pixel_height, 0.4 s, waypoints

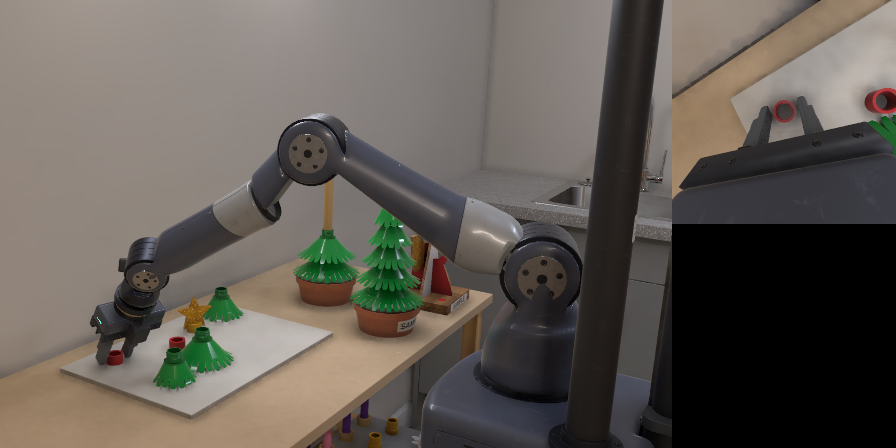R -371 561 1276, -38 85 37, 71 1 71, 39. Base. Camera 588, 1 24 97, 100 -3 0

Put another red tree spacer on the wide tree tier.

R114352027500500500461 B500500500
